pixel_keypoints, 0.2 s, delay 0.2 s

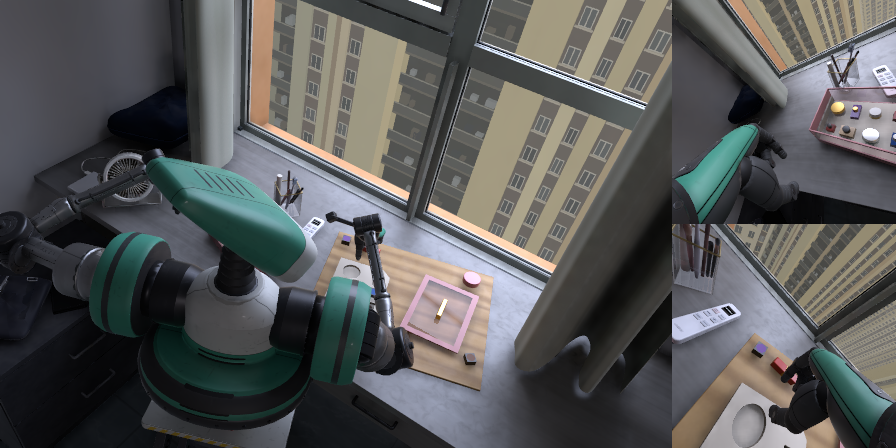R 73 77 1683, -12 74 66, 29 -61 73, 22, tips 15 21 125, 15 73 126, 7 44 74, -10 40 66, -22 39 60. L -410 -56 1502, -12 73 67, -1 67 -74, 23, tips 15 -21 124, 15 -73 126, 7 -44 74, -10 -40 66, -22 -39 60. Base. Camera 2046, 13 -73 -67

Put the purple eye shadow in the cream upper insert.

R520468538513518539515507534t500500500m500500500r500500500l501500499 L341412500342477498346458502t500500500i500500500m500500500r500500499l501500500 B500500500
